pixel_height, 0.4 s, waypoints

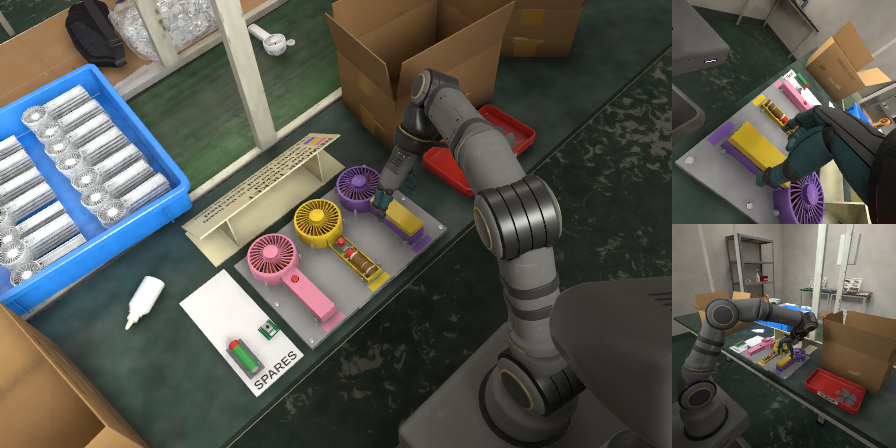R 27 841 608, 0 100 0, -75 0 -67, 50, tips 13 0 105, 15 80 106, 4 46 90. Base. Camera 922, -8 83 56, 100 10 0

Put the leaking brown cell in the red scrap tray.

R395202082500500500511t500489498i497509498m501490473 B500500500
